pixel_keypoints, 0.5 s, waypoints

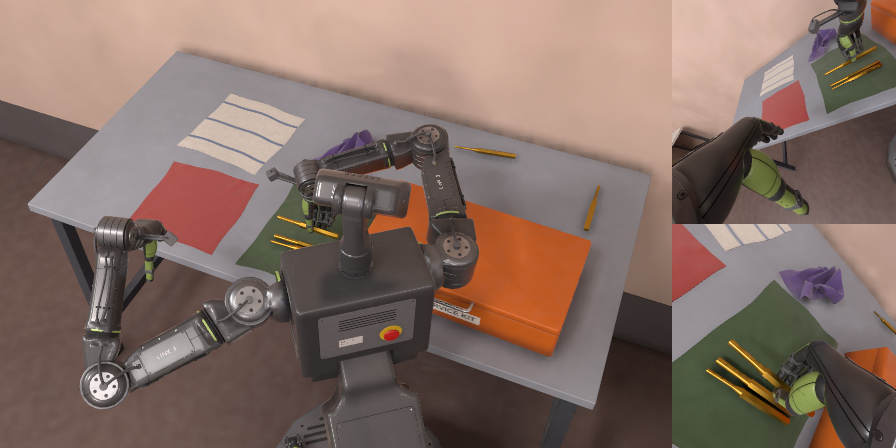R -61 6 2019, -8 87 49, 32 -44 84, 11, tips 15 35 124, 20 61 125, 4 59 125, -12 57 122, -27 58 109. L -405 74 1743, 2 67 74, -12 73 -67, 96, tips 15 12 123, 21 -106 124, 4 -106 125, -13 -107 122, -28 -104 102. Base. Camera 1562, -2 -67 -74

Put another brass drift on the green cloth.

R479448506475511508477506503t497518494i500490496m501492497r500498499l500500500 L311494500314577500328519500 B500500500
